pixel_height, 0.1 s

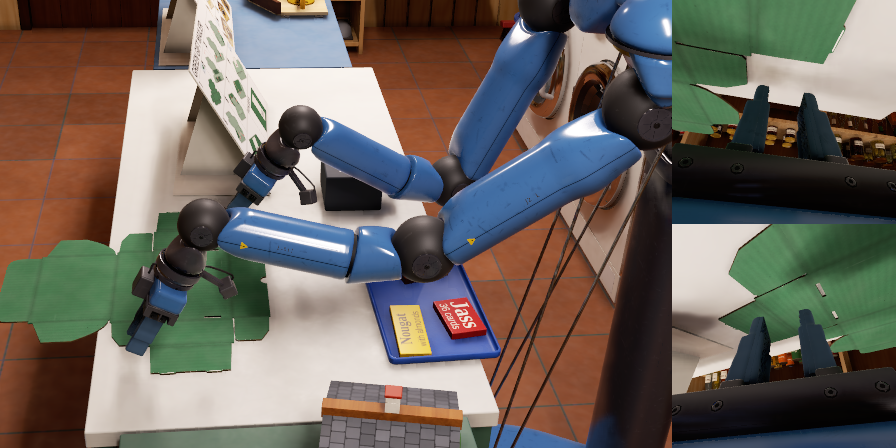R -152 955 1623, -53 84 13, -23 0 -97, 30. L -266 970 1264, -47 88 -5, 12 0 -99, 30. Base. Camera 1017, 2 51 86, 100 -3 0

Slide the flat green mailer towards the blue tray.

R205208059500514500500 L137337046 B500500500
